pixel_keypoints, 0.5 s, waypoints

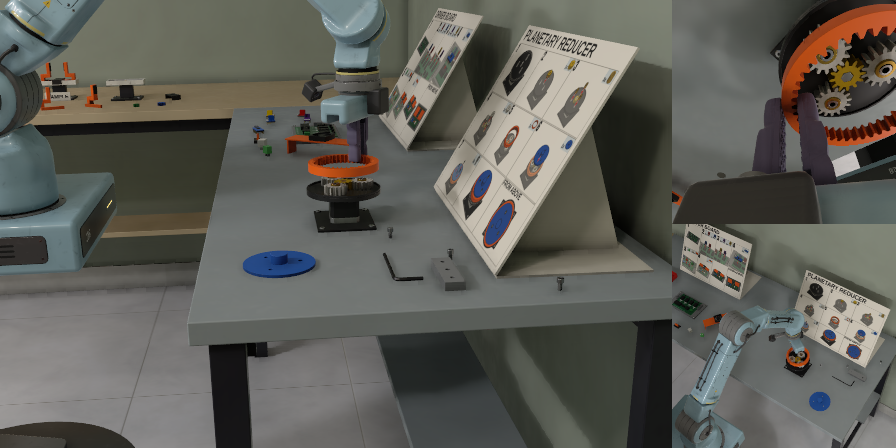R 35 -109 1216, 3 96 29, -48 27 -83, 10. Camera 349, -2 -96 -29

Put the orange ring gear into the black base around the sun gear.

R520281503525399500519403507
